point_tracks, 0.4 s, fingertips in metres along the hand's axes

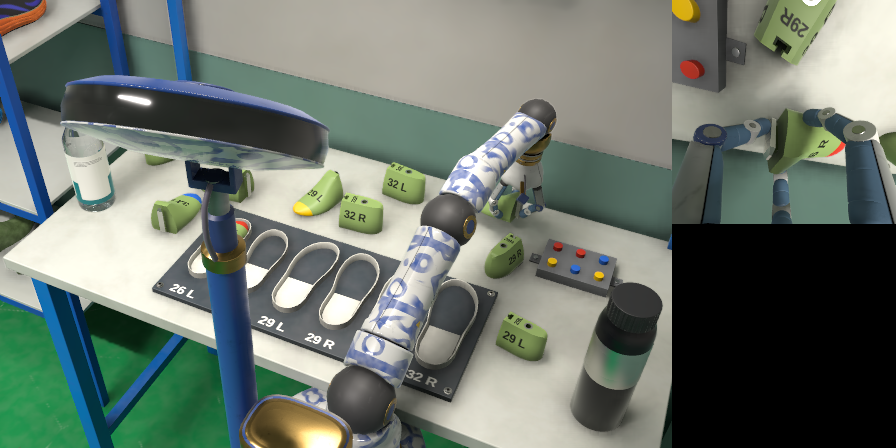R 387 -36 1711, -2 68 74, -77 -48 42, 48, tips 0 -25 144, 33 13 146, -33 13 146. Base. Camera 1156, 1 -76 -65
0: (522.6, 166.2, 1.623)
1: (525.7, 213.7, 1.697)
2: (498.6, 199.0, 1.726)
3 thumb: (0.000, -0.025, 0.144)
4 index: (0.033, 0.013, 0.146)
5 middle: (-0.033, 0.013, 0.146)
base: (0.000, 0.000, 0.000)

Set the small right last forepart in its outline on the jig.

0: (473.7, 158.9, 1.581)
1: (474.5, 208.2, 1.654)
2: (457.5, 193.6, 1.683)
3 thumb: (0.000, -0.021, 0.142)
4 index: (0.012, 0.008, 0.139)
5 middle: (-0.012, 0.008, 0.139)
